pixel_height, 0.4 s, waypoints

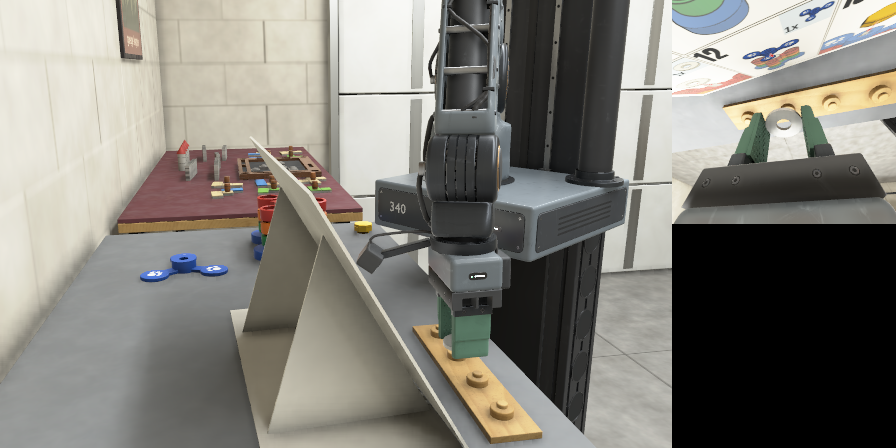R 138 292 628, 4 100 -1, -11 1 99, 41. Base. Camera 360, 0 25 97, 100 1 0

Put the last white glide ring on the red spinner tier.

R394256121501514490494 B500500500
